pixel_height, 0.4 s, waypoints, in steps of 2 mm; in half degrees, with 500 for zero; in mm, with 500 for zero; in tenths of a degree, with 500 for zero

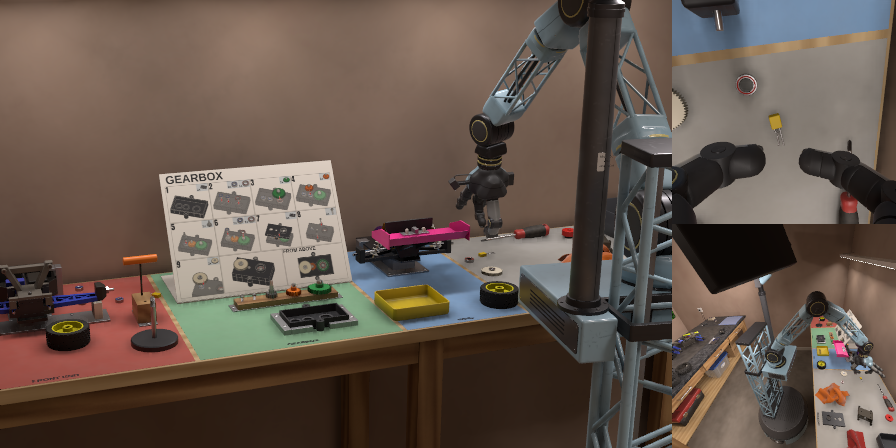R 382 767 2489, 1 99 17, -18 -17 97, 27, tips 0 -28 157, 30 125 157, 0 23 160, -30 124 157. Base. Camera 1720, 0 29 96, 100 0 0

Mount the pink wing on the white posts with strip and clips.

R481236465488465500497t500503500i500500499m500499500r500500499 B500500500
